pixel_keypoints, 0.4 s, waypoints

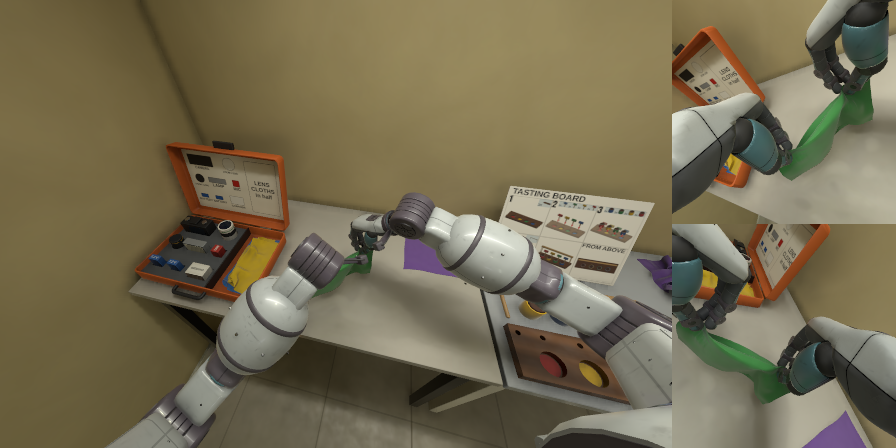R 89 81 727, 0 70 71, -60 -57 57, 0, tips 25 56 149, 30 77 154, 6 67 154. L -53 146 669, -1 71 70, 30 67 -68, 0, tips 21 -45 153, 29 -64 154, 6 -62 154. Base. Head -5 45. Camera 1524, 0 -71 -71

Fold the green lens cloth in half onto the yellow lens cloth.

R515490522515532520510526518t499514494i500486495m500492496 L468532502473576498471564506t503474490i499516493m500507496 B500500500
